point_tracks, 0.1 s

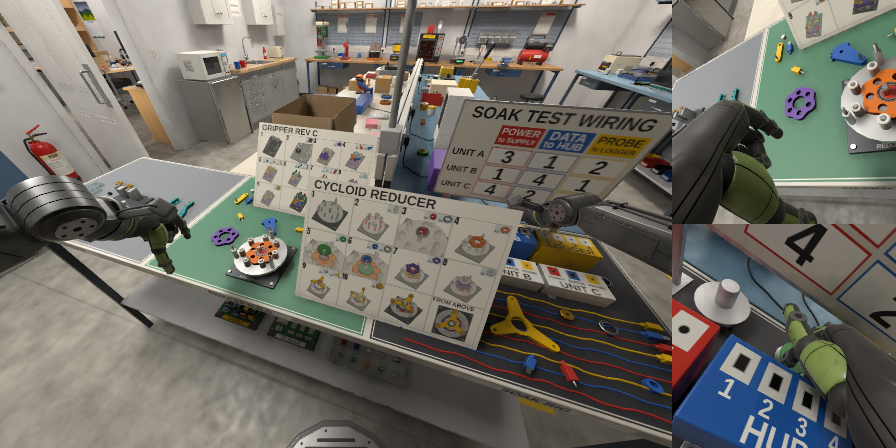R 512 29 693, -8 69 72, 30 -67 68, 0, tips 55 104 74, 21 74 125, 4 132 117, -13 74 122, -40 122 87. L -344 56 489, 0 75 67, 14 66 -74, 57, tips 15 2 125, 15 -95 126, 6 -44 74, -10 -40 66, -21 -39 60. Base. Head 0 41. Camera 1398, 0 -75 -66
0: (527.7, 203.3, 0.607)
1: (501.1, 234.7, 0.686)
2: (499.8, 230.2, 0.700)
3: (0.055, 0.104, 0.074)
4: (0.021, 0.074, 0.125)
5: (0.004, 0.132, 0.117)
6: (-0.013, 0.074, 0.122)
7: (-0.040, 0.122, 0.087)
10: (146.8, 204.6, 0.409)
11: (170.4, 262.6, 0.460)
12: (183.8, 236.3, 0.517)
13: (0.015, 0.002, 0.125)
14: (0.015, -0.095, 0.126)
15: (0.006, -0.044, 0.074)
16: (-0.010, -0.040, 0.066)
17: (-0.021, -0.039, 0.060)
base: (0.000, 0.000, 0.000)
head: (0.001, 0.721)

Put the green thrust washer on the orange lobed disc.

0: (527.8, 203.3, 0.606)
1: (501.2, 234.7, 0.686)
2: (499.9, 230.2, 0.700)
3: (0.055, 0.104, 0.075)
4: (0.021, 0.075, 0.125)
5: (0.004, 0.137, 0.115)
7: (-0.040, 0.123, 0.085)
10: (146.9, 204.6, 0.409)
11: (170.4, 262.5, 0.461)
12: (183.8, 236.3, 0.517)
14: (0.015, -0.096, 0.126)
15: (0.006, -0.044, 0.075)
16: (-0.010, -0.040, 0.065)
17: (-0.021, -0.039, 0.059)
head: (0.003, 0.720)
